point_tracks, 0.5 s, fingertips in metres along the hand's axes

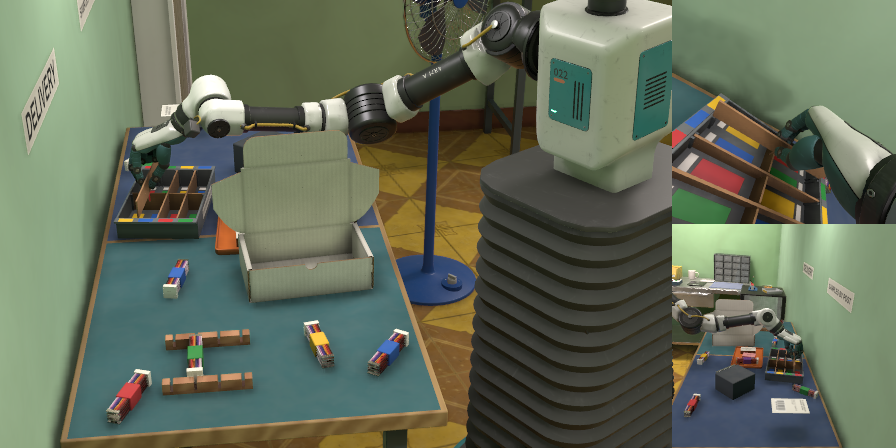R -377 -84 1959, -16 87 47, -99 -15 -5, 0, tips 16 42 124, 25 53 125, 9 54 124, -9 41 58, -21 38 54. Base. Camera 881, -1 -89 -46
0: (152.0, 126.9, 1.903)
1: (152.7, 182.1, 1.960)
2: (142.9, 180.5, 1.959)
3 thumb: (0.016, 0.042, 0.124)
4 index: (0.025, 0.053, 0.125)
5 middle: (0.009, 0.054, 0.124)
6 ring: (-0.009, 0.041, 0.058)
7 little: (-0.021, 0.038, 0.054)
base: (0.000, 0.000, 0.000)

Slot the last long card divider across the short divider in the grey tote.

0: (152.1, 127.8, 1.906)
1: (152.9, 183.2, 1.962)
2: (143.0, 181.7, 1.961)
3 thumb: (0.020, 0.075, 0.105)
4 index: (0.020, 0.039, 0.119)
5 middle: (0.006, 0.041, 0.118)
6 ring: (-0.010, 0.041, 0.058)
7 little: (-0.020, 0.038, 0.054)
